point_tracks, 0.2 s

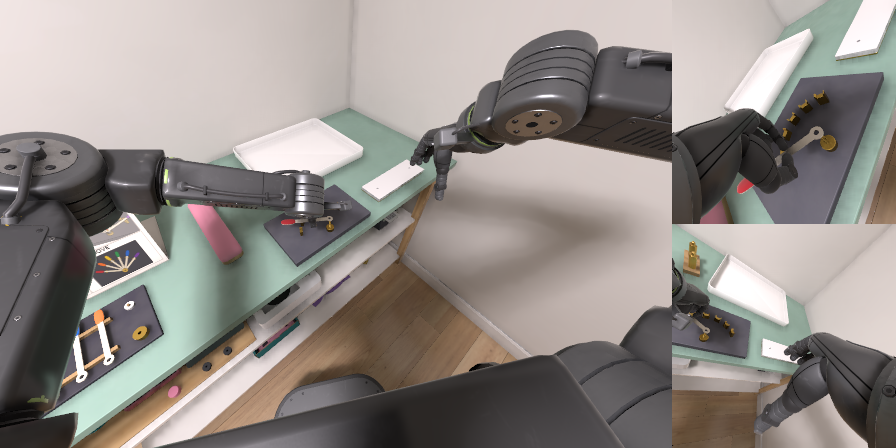R 166 -87 410, 0 64 77, -18 -76 63, 81, tips 13 -10 103, 18 89 104, 3 90 105, -11 90 102, -24 88 86. L -63 -9 586, 0 64 77, 21 75 -63, 1, tips 15 -29 91, 16 -47 92, 6 -38 52, -9 -36 47, -18 -35 43. Base. Camera 1335, 0 -64 -77
0: (452.1, 107.7, 0.318)
1: (438.7, 194.0, 0.379)
2: (414.5, 159.5, 0.442)
3: (0.013, -0.010, 0.103)
4: (0.018, 0.089, 0.104)
5: (0.003, 0.090, 0.105)
6: (-0.011, 0.090, 0.102)
7: (-0.024, 0.088, 0.086)
10: (306.8, 183.8, 0.494)
11: (311.7, 222.4, 0.580)
12: (310.5, 216.5, 0.593)
13: (0.015, -0.029, 0.091)
14: (0.016, -0.047, 0.092)
15: (0.006, -0.038, 0.052)
16: (-0.009, -0.036, 0.047)
17: (-0.018, -0.035, 0.043)
base: (0.000, 0.000, 0.000)

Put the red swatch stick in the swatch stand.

0: (451.8, 107.8, 0.318)
1: (438.5, 194.1, 0.379)
2: (414.3, 159.6, 0.442)
10: (308.1, 184.1, 0.498)
11: (312.7, 222.3, 0.584)
12: (311.5, 216.7, 0.597)
13: (0.016, -0.035, 0.088)
14: (0.016, -0.042, 0.090)
16: (-0.008, -0.035, 0.047)
